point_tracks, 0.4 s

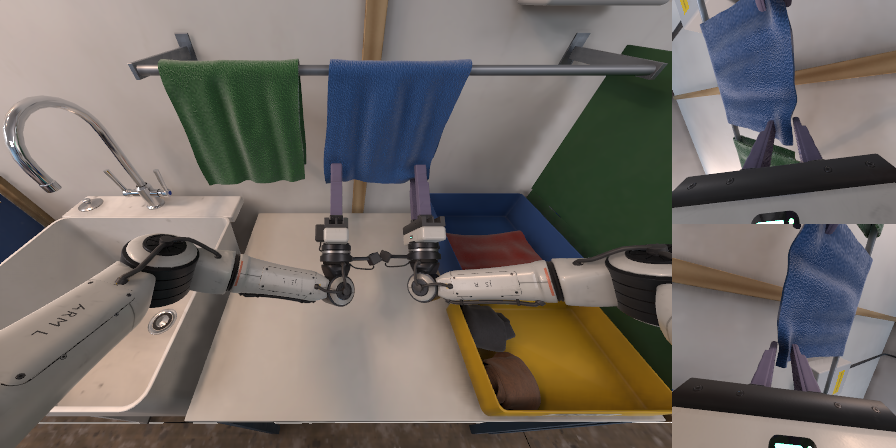R 193 -119 530, 0 -98 19, 0 -19 -98, 25. L 1 -117 517, 0 -98 19, 0 19 98, 33. Base. Head 0 45. Camera 1358, 0 -71 -71
0: (420.2, 222.4, 0.507)
1: (413.3, 176.4, 0.552)
2: (420.1, 168.5, 0.508)
10: (335.3, 223.6, 0.494)
11: (335.6, 177.0, 0.543)
12: (335.5, 167.5, 0.490)
base: (0.000, 0.000, 0.000)
head: (0.000, 0.787)

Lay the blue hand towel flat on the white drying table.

0: (420.3, 223.1, 0.506)
1: (414.4, 175.8, 0.545)
2: (419.1, 170.4, 0.514)
10: (335.6, 224.8, 0.494)
11: (335.8, 177.0, 0.536)
12: (335.8, 170.1, 0.497)
head: (0.002, 0.787)
